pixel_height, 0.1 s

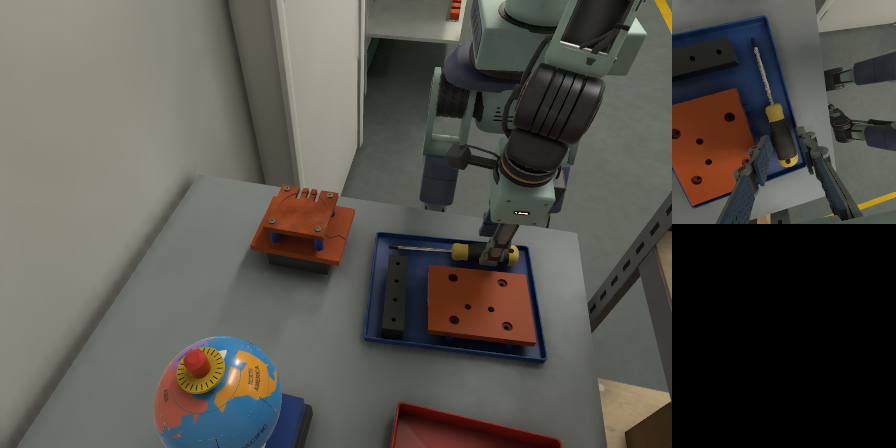R 222 536 432, 3 99 17, 16 -17 97, 40. Base. Camera 589, -2 75 66, 100 3 0

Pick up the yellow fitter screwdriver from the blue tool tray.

R487246038500500500500 B500500500
